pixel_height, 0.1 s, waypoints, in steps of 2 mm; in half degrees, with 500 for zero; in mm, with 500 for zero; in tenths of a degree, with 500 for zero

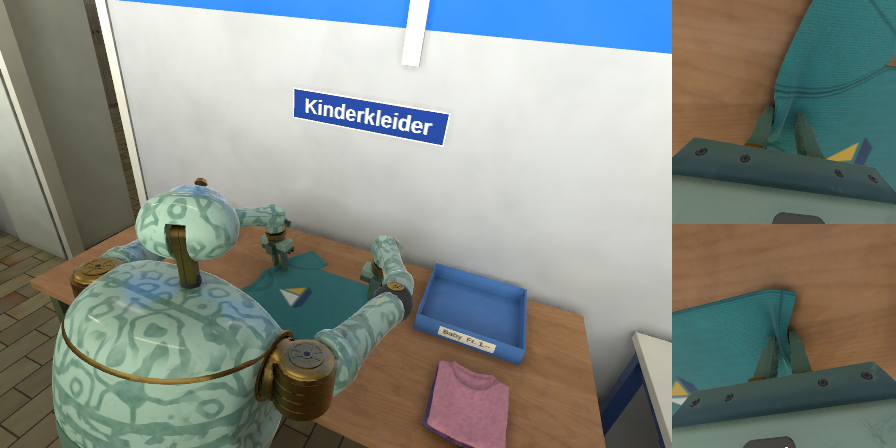R 180 851 971, -8 99 8, 91 10 -41, 16. L -146 850 1117, 11 99 0, 82 -9 -57, 30. Base. Camera 1665, 3 51 86, 100 -6 0

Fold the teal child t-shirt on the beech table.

R372297407500500500496 L280266407500499500496 B500499501
